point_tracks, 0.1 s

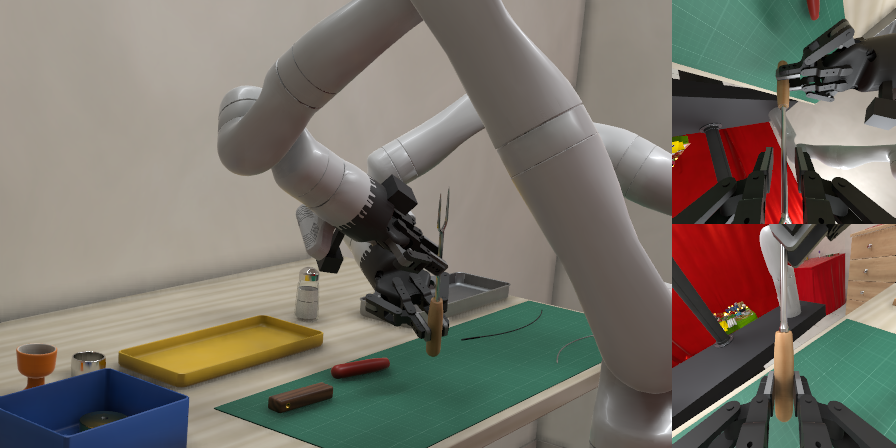R 127 134 1525, 39 58 -72, -92 24 -30, 18. L 116 38 1425, 69 46 56, -20 -62 76, 24. Camera 501, 7 -98 -18
0: (390.6, 268.0, 1.611)
1: (440.6, 317.5, 1.531)
2: (415.3, 325.0, 1.519)
10: (362.2, 208.5, 1.358)
11: (421.4, 241.9, 1.442)
12: (430.5, 263.9, 1.408)

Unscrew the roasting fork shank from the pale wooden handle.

0: (390.6, 268.0, 1.611)
1: (434.6, 319.2, 1.528)
2: (421.4, 323.1, 1.522)
10: (361.6, 188.6, 1.392)
11: (427.7, 241.6, 1.444)
12: (424.1, 257.9, 1.419)
